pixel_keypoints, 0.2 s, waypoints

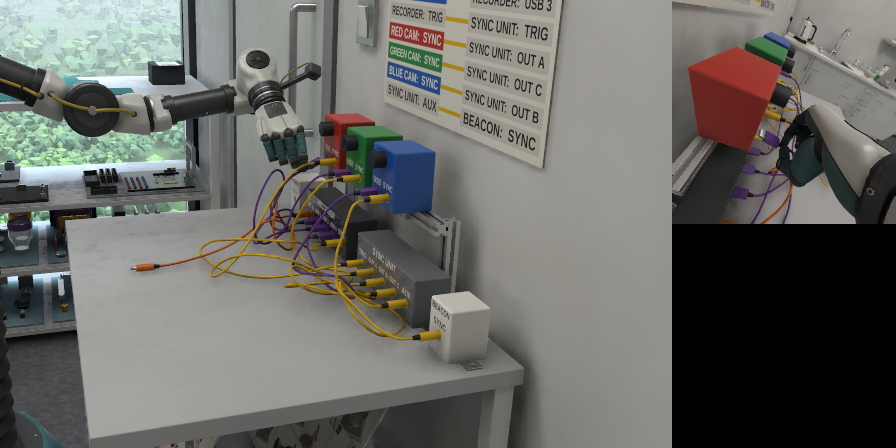R -59 -89 1398, 26 95 18, 22 12 -97, 0, tips 16 38 107, 19 53 108, 7 45 63, -10 43 56, -22 42 51. Base. Camera 494, 3 -95 -31

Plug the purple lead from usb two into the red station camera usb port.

R448325501467422502469423499t502507496i501494496m500500500r500500500l500500500
